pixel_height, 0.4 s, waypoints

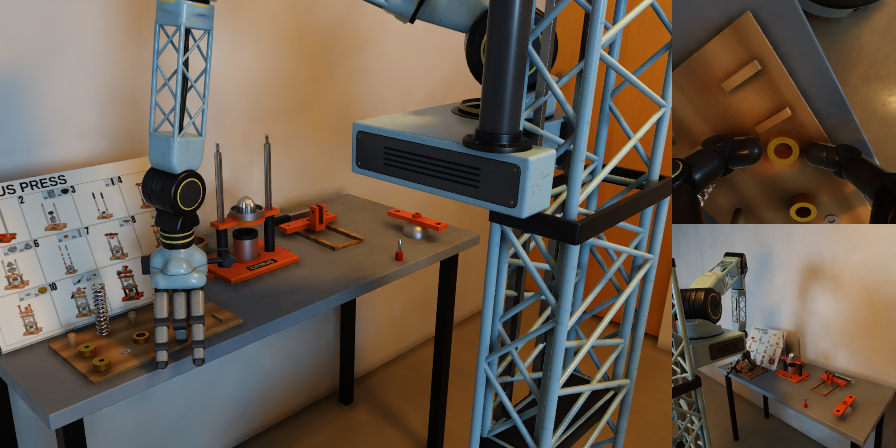R -277 618 1124, -1 100 3, 17 3 -98, 37, tips 0 -32 158, 30 125 157, 0 29 159, -30 125 157. Base. Camera 629, 0 34 94, 100 -1 0

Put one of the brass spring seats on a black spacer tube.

R182329010500500500477t500512500i500500500m500490501r500500500
